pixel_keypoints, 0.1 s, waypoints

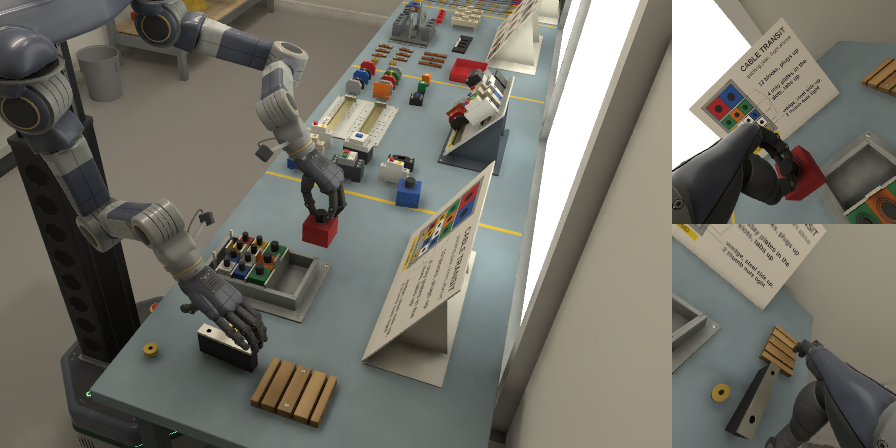R -210 195 1108, -9 82 57, 91 30 -29, 96, tips 15 -36 106, 21 130 107, 4 130 108, -12 131 105, -31 124 85. L -32 -25 1281, -5 78 63, -90 -30 30, 19, tips 15 -30 124, 24 -64 125, 6 -63 125, -10 -40 58, -21 -40 52. Base. Camera 960, 5 -77 -63

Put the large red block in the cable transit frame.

R384582500361640500414671500t500501501i500500500m500500500r500500500l500501499 L462431482457498481467503485t501488497i499507498m500505498r501501500l500499499 B501500500
